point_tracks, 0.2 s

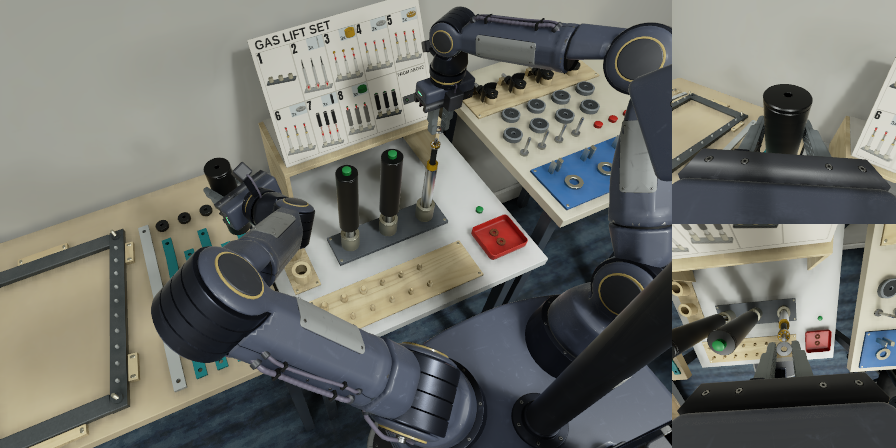R 224 -214 1030, 5 59 81, 92 -35 19, 21. L -222 -77 922, -67 -34 66, 69 -61 39, 49. Base. Camera 1051, -5 -59 -81
0: (445.0, 78.9, 0.933)
1: (429.2, 127.7, 1.026)
2: (445.8, 121.9, 1.034)
10: (255.7, 203.0, 0.843)
11: (235.0, 173.5, 0.935)
12: (207.0, 194.0, 0.908)
base: (0.000, 0.000, 0.000)

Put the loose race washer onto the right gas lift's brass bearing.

0: (443.5, 84.4, 0.945)
1: (432.3, 130.6, 1.040)
2: (440.2, 127.8, 1.043)
10: (255.7, 202.9, 0.842)
11: (233.1, 174.7, 0.933)
12: (209.0, 192.2, 0.909)
